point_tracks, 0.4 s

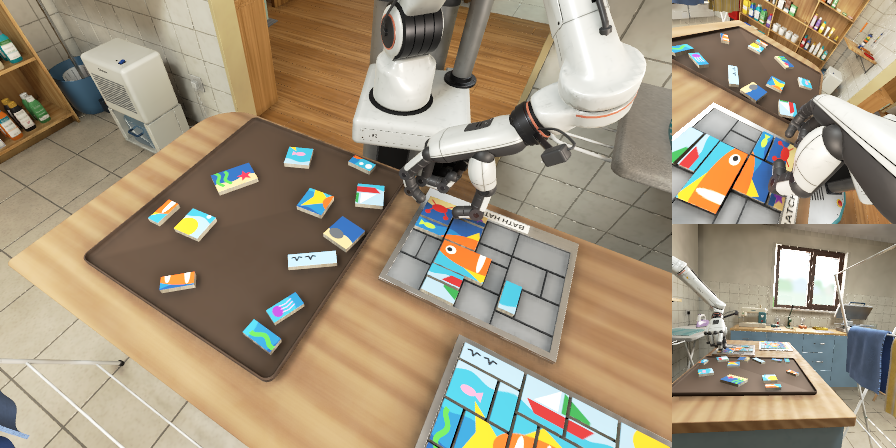R 187 -28 664, -9 74 67, -86 -39 32, 30, tips 23 31 158, 23 103 159, 9 62 102, -14 57 91, -30 55 81. Base. Camera 526, 0 -63 -78
0: (457.0, 150.8, 0.584)
1: (449.6, 212.9, 0.656)
2: (423.6, 202.7, 0.672)
3: (0.023, 0.031, 0.158)
4: (0.023, 0.103, 0.159)
5: (0.009, 0.062, 0.102)
6: (-0.014, 0.057, 0.091)
7: (-0.030, 0.055, 0.081)
base: (0.000, 0.000, 0.000)

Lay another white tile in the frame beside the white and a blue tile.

0: (423.1, 136.5, 0.585)
1: (422.1, 199.1, 0.659)
2: (395.2, 192.0, 0.670)
3: (0.023, 0.031, 0.157)
5: (0.009, 0.062, 0.104)
6: (-0.014, 0.057, 0.093)
7: (-0.030, 0.056, 0.084)
